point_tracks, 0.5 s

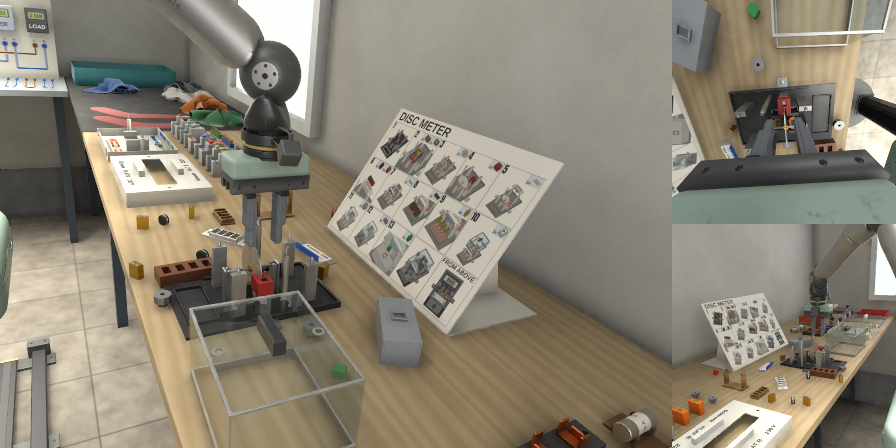R -104 16 690, -10 92 38, -87 11 -49, 28. Base. Camera 414, 10 -92 -38
0: (265.9, 152.5, 0.644)
1: (278.0, 232.2, 0.702)
2: (246.3, 236.4, 0.678)
base: (0.000, 0.000, 0.000)

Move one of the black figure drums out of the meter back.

0: (280.8, 135.4, 0.701)
1: (283.5, 207.3, 0.768)
2: (263.5, 215.0, 0.729)
